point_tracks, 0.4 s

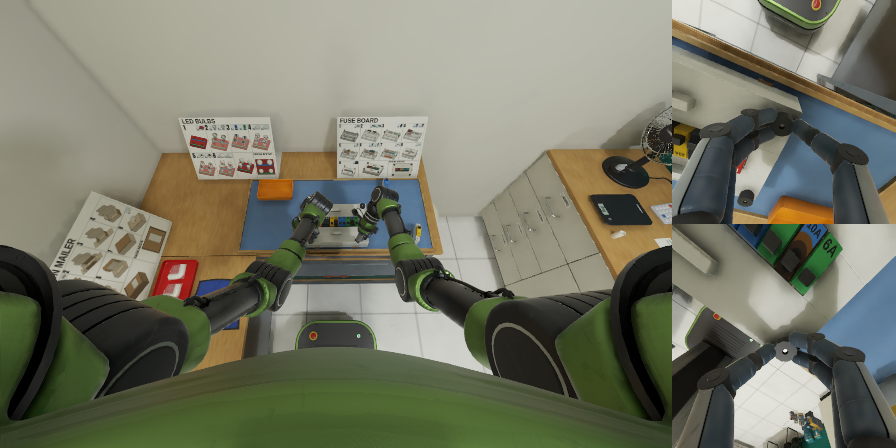R 122 52 1023, 0 44 90, 69 -65 31, 14, tips 0 -17 144, 12 14 146, -12 15 145. L -123 54 1021, 1 44 90, -95 29 -13, 15, tips 0 16 145, 12 -16 146, -12 -16 146. Base. Head 0 63. Camera 1027, 0 -45 -89
0: (367.0, 222.9, 0.915)
1: (361.0, 237.9, 1.017)
2: (366.3, 232.5, 1.028)
3: (0.000, -0.017, 0.144)
4: (0.012, 0.014, 0.146)
5: (-0.012, 0.015, 0.145)
10: (302.4, 223.2, 0.913)
11: (302.1, 236.9, 1.019)
12: (310.0, 234.5, 1.023)
13: (0.000, 0.016, 0.145)
14: (0.012, -0.016, 0.146)
15: (-0.012, -0.016, 0.146)
base: (0.000, 0.000, 0.000)
head: (0.001, 1.098)

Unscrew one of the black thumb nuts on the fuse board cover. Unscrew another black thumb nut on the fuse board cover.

0: (367.4, 222.2, 0.913)
1: (364.8, 237.1, 1.016)
2: (363.1, 233.0, 1.025)
3: (0.000, 0.001, 0.136)
4: (0.012, 0.001, 0.141)
5: (-0.012, 0.001, 0.140)
10: (302.6, 222.7, 0.912)
11: (305.4, 237.8, 1.014)
12: (306.5, 233.5, 1.023)
13: (0.000, 0.002, 0.139)
14: (0.012, -0.007, 0.143)
15: (-0.012, -0.006, 0.143)
head: (0.002, 1.097)
